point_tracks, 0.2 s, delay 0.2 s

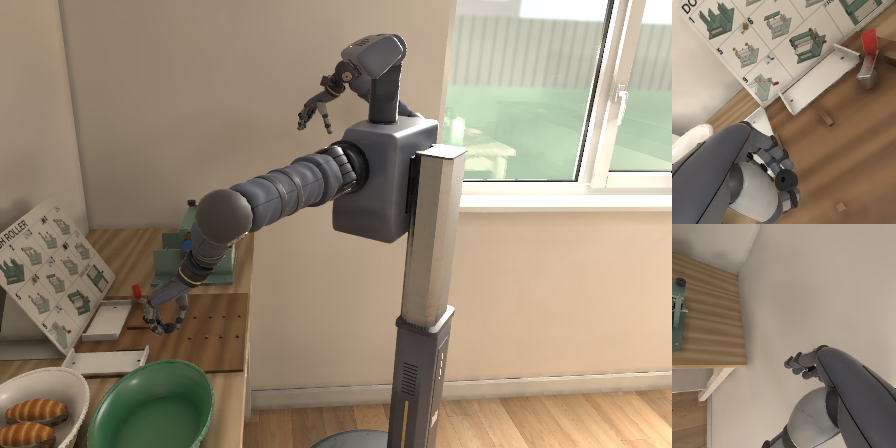R -73 -326 1794, -4 94 34, -86 -20 46, 96, tips 15 -12 123, 21 106 124, 4 106 125, -13 107 122, -28 104 102. L -395 238 1240, -4 94 34, 99 0 10, 19, tips 15 -29 124, 21 -63 125, 4 -64 125, -12 -59 122, -28 -60 110. Base. Camera 731, 4 -94 -34
0: (314.6, 91.7, 1.752)
1: (328.3, 129.8, 1.767)
2: (299.6, 125.7, 1.820)
3: (0.015, -0.012, 0.123)
4: (0.021, 0.106, 0.124)
5: (0.004, 0.106, 0.125)
6: (-0.013, 0.107, 0.122)
7: (-0.028, 0.104, 0.102)
10: (163.9, 277.8, 1.199)
11: (176.2, 323.5, 1.242)
12: (159.1, 323.8, 1.238)
13: (0.015, -0.029, 0.124)
14: (0.021, -0.063, 0.125)
15: (0.004, -0.064, 0.125)
16: (-0.012, -0.059, 0.122)
17: (-0.028, -0.060, 0.110)
base: (0.000, 0.000, 0.000)

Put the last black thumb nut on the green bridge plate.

0: (314.3, 91.8, 1.753)
1: (328.1, 129.9, 1.768)
2: (299.4, 125.8, 1.821)
10: (171.6, 245.0, 1.265)
11: (179.7, 289.8, 1.306)
12: (170.0, 289.5, 1.306)
13: (0.016, -0.040, 0.121)
14: (0.021, -0.056, 0.123)
15: (0.004, -0.060, 0.124)
